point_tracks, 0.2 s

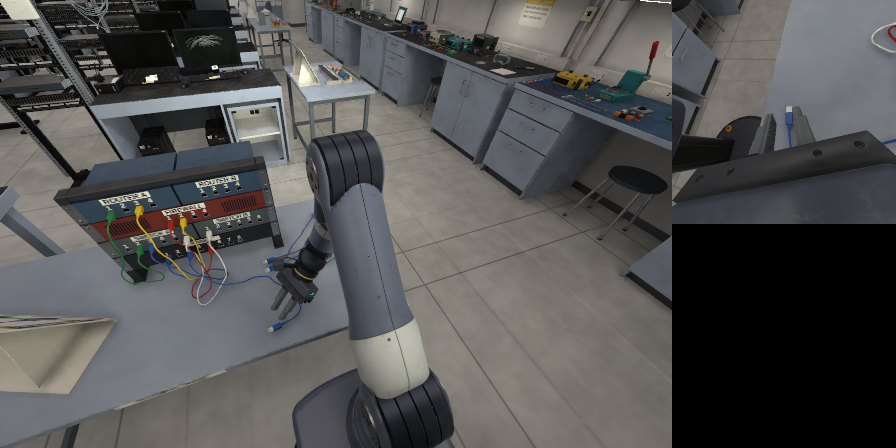R -156 239 714, -53 83 17, -67 -53 51, 26. Base. Head -20 45. Camera 753, 0 -71 -71
0: (300.6, 274.9, 0.694)
1: (283.3, 315.7, 0.702)
2: (273.8, 303.9, 0.726)
base: (0.000, 0.000, 0.000)
head: (-0.351, 0.785)

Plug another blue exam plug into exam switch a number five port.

0: (300.6, 275.6, 0.694)
1: (283.1, 316.2, 0.703)
2: (273.8, 304.2, 0.727)
